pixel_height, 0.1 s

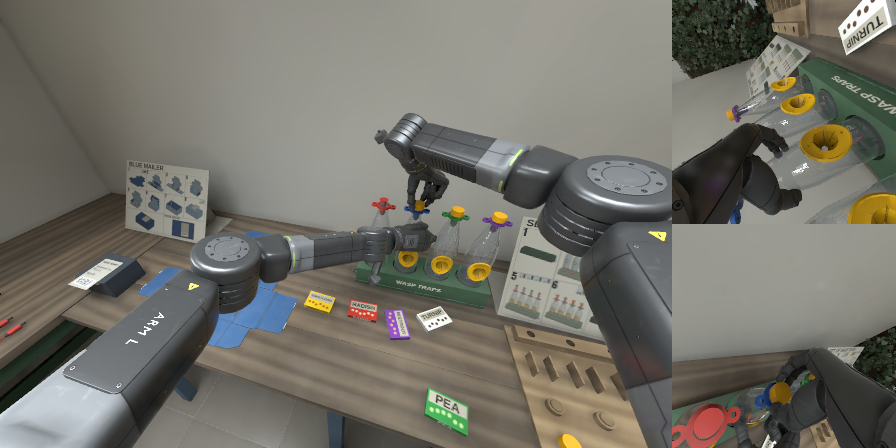R 226 339 554, 0 100 0, 87 0 50, 28, tips 15 25 124, 24 68 125, 7 69 125, -10 43 56, -22 42 51. L 227 443 546, 25 38 89, -96 -1 27, 53, tips 15 -12 124, 23 -81 125, 7 -79 125, -10 -43 56, -22 -42 51. Base. Head 0 36. Camera 647, 0 59 80, 100 0 0

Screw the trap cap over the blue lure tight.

R418202309500454500508t500495500i500505500m500504500r500498502l500499502 L411234204500500500485t504468493i499518497m500514497r500500500l500500500 B500500500 E501500
